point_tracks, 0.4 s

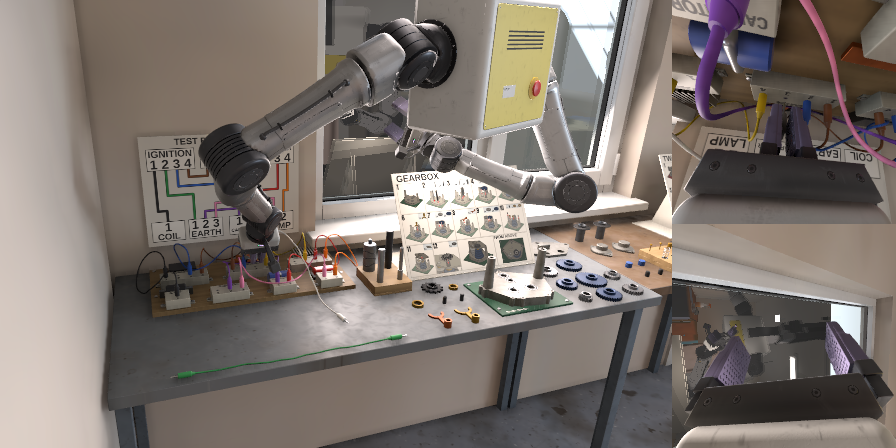R 159 -289 1436, -73 -63 26, 12 -49 -86, 94. L -211 82 1409, -20 59 78, -94 10 -32, 9. Base. Camera 1411, 3 -94 -35
0: (428.9, 141.9, 1.405)
1: (389.8, 129.2, 1.485)
2: (398.8, 101.0, 1.386)
10: (259.4, 227.6, 1.316)
11: (249.8, 254.8, 1.405)
12: (260.8, 253.6, 1.414)
base: (0.000, 0.000, 0.000)

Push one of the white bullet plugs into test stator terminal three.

10: (259.4, 227.6, 1.315)
11: (251.5, 254.7, 1.406)
12: (259.0, 253.8, 1.412)
